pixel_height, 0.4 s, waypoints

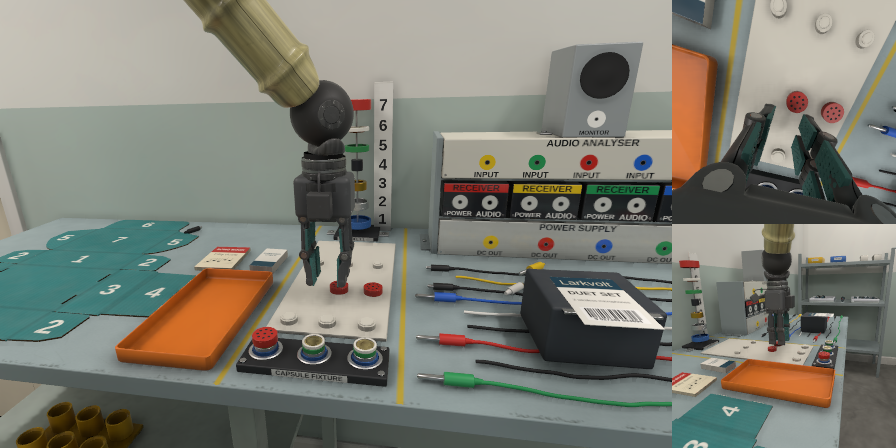R -19 258 559, 0 100 -1, 98 -1 -17, 34. Base. Camera 316, -1 31 95, 100 3 0

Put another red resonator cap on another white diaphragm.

R337267047501500499500 B501500500
